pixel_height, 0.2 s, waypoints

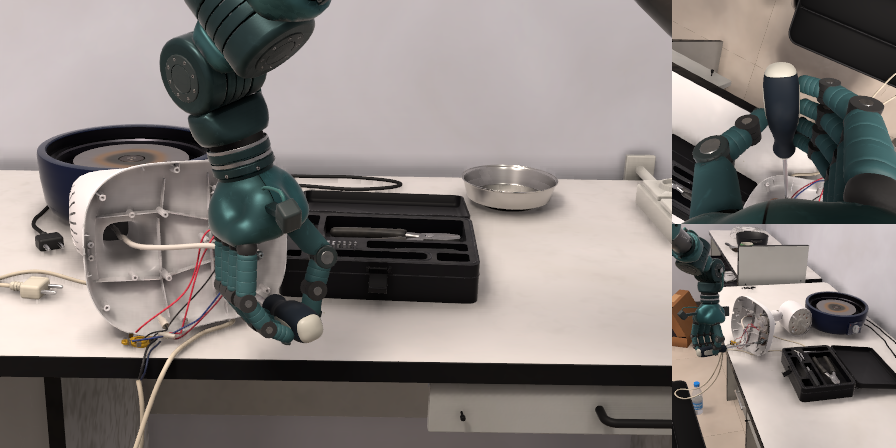R -39 419 946, 28 96 -3, -87 24 -42, 24, tips 0 -23 144, 35 19 146, 12 20 146, -12 18 146, -35 16 146. Camera 510, 1 33 94, 100 -2 0

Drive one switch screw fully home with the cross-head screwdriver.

R287309091500500500485t500529487i500488496m500486495r500489497l500491496
